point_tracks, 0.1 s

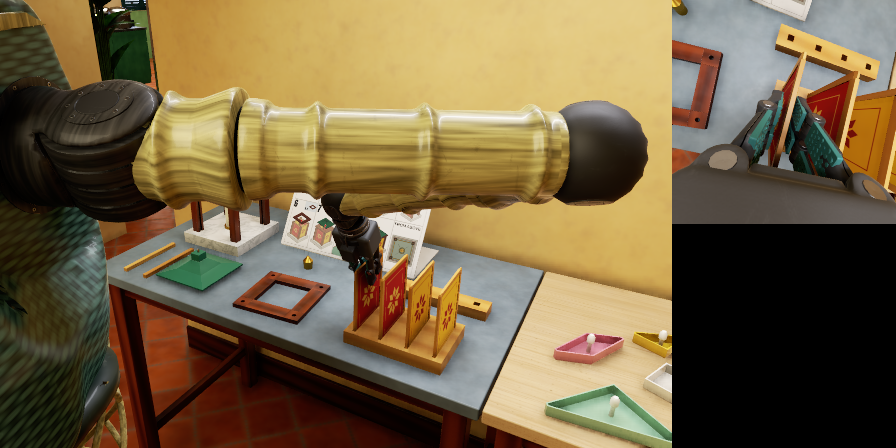R 69 101 1177, 23 64 73, 87 20 -45, 15. Base. Camera 718, 0 -91 -41
0: (355.6, 235.0, 1.089)
1: (359.8, 268.1, 1.185)
2: (374.4, 271.9, 1.169)
base: (0.000, 0.000, 0.000)

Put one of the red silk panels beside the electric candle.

0: (356.0, 234.8, 1.089)
1: (360.8, 268.0, 1.184)
2: (374.1, 271.5, 1.170)
